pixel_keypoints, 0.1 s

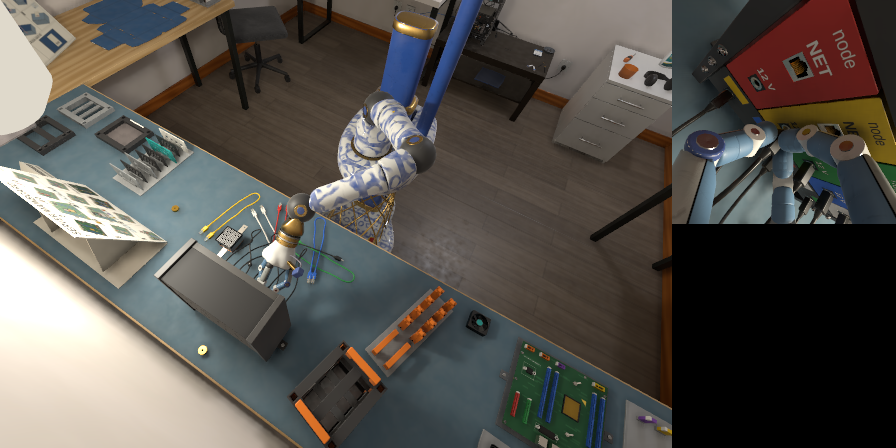R -194 180 840, -42 88 22, -89 -36 -28, 7, tips 0 -15 146, 3 2 142, -14 7 146. Base. Camera 953, 7 -52 -85

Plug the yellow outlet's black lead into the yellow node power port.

R449536522436597511425591508t500497500i504502501m497501500 B500500500
